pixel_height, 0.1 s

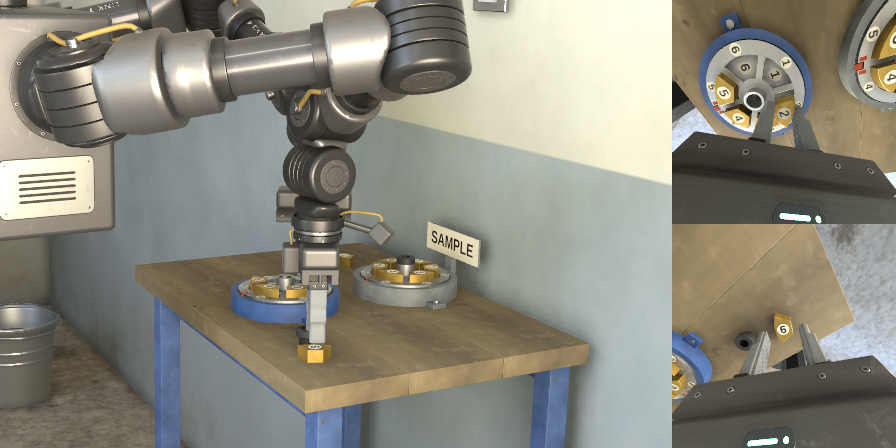R -15 455 1412, 0 100 0, 9 0 -100, 41. L -24 434 1648, 0 100 1, 100 0 -3, 25. Base. Camera 500, 1 22 98, 100 -3 0

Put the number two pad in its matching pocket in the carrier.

R315327045 L312266066500500500494 B500500500
